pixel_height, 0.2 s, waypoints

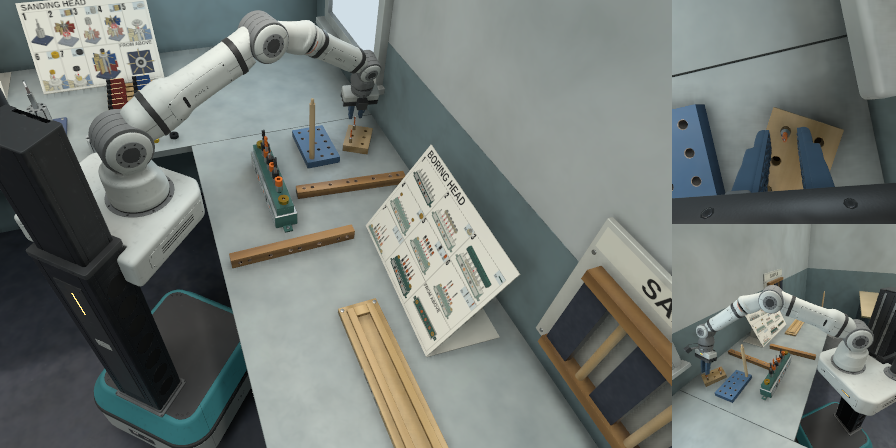R 104 933 1359, -7 95 30, 98 0 21, 22. Base. Camera 1019, 3 73 68, 100 -4 0

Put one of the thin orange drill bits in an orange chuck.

R354120061500500500500 B500500500
